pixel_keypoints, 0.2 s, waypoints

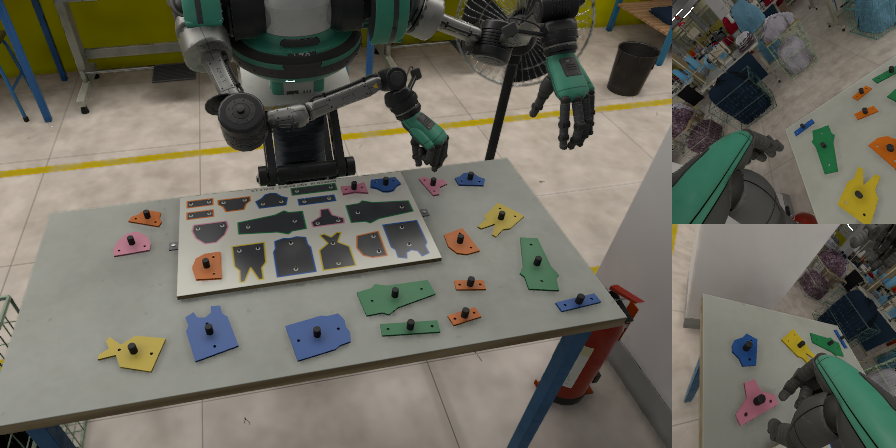R 214 -141 1227, -1 74 68, 87 34 -36, 12, tips 15 27 124, 15 66 126, 7 43 73, -10 40 66, -21 39 60. L 424 -192 1033, -1 73 68, -26 -66 71, 96, tips 15 12 123, 21 -106 124, 4 -106 125, -12 -107 122, -28 -104 102. Base. Camera 783, 0 -74 -68

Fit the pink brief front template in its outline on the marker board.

R604353512589414513605421511t500500500i500500500m499501501r500500499l500500500 L730270500696332500728378500 B500500500
